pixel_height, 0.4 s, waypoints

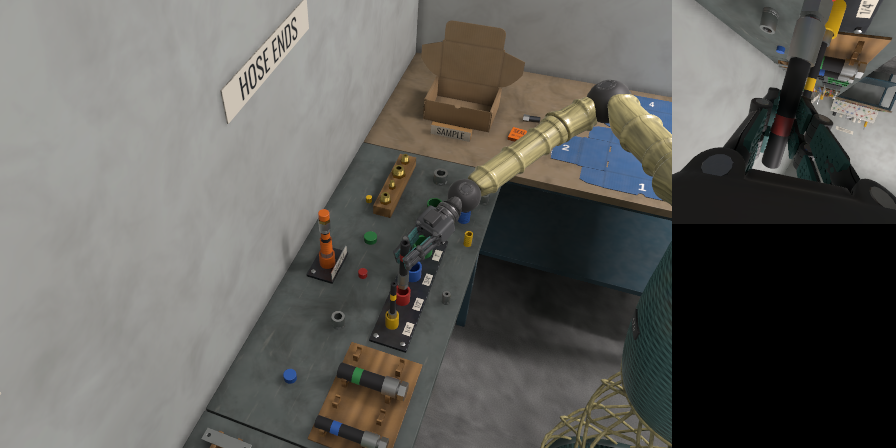R 126 1206 1041, -70 26 -66, 68 -1 -73, 21. Base. Camera 1388, -3 72 69, 100 4 0

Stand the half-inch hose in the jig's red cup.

R404259172500500500479 B500500500
